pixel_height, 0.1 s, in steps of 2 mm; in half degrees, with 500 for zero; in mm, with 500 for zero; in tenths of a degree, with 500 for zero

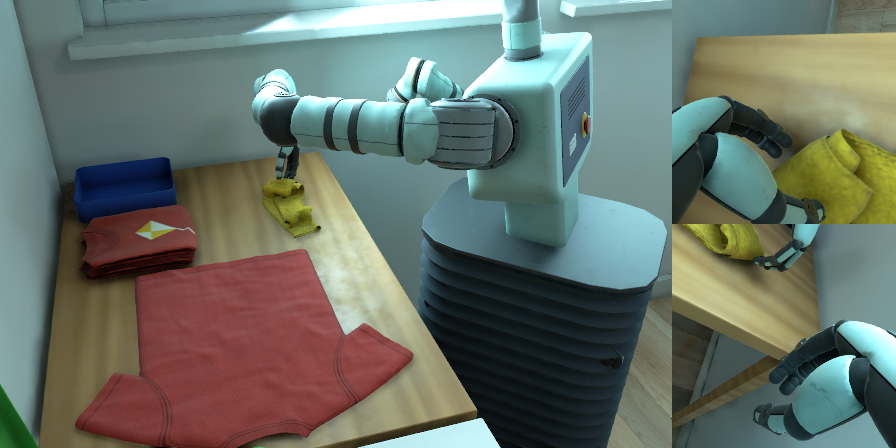R 91 691 1442, 0 100 0, -99 0 14, 19, tips 13 24 105, 18 56 105, 4 55 105. L -117 713 1342, -16 87 -46, -30 -48 -82, 50, tips 12 -8 104, 17 -71 106, 3 -71 105. Base. Camera 1536, 0 53 85, 100 0 0

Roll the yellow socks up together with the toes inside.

R373147423500500500499t500500500i500500500m500500500 L284178406493507503499t500500500i500500500m500500500 B500500500
